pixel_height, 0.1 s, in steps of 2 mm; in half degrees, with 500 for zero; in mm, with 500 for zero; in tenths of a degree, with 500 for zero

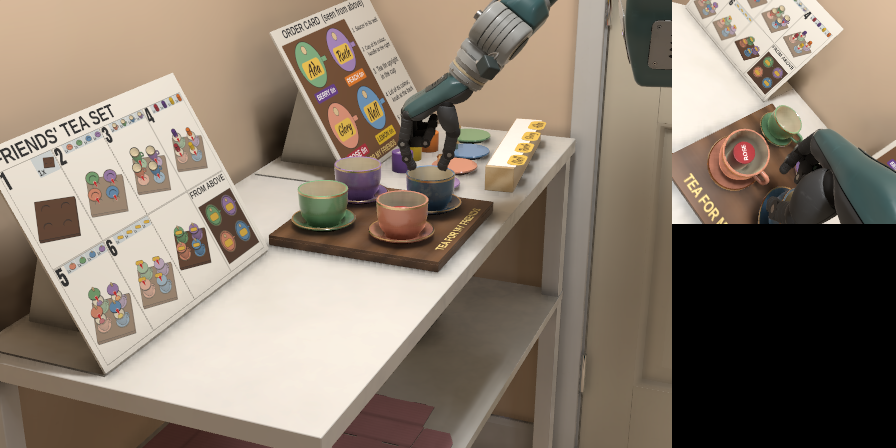R 130 531 1616, 0 100 1, -99 0 11, 17, tips 15 24 124, 15 70 125, 6 43 74, -10 40 66, -22 39 59. Base. Camera 1433, -1 36 93, 100 2 0

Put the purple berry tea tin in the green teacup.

R426161451500500500499t500500500i500500500m500500500r500500499l500500500 B482464484
